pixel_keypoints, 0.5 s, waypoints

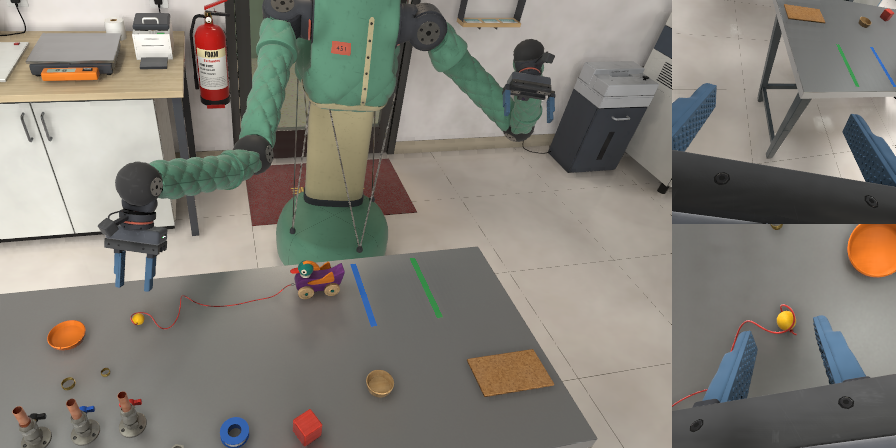R -419 122 1043, -13 97 19, -99 -14 4, 50. L 534 -305 1393, -14 92 -37, -99 -16 -1, 110. Camera 899, 7 -76 -64

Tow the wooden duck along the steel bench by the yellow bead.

R302465486315555486283548486 L690283500667330500713341500
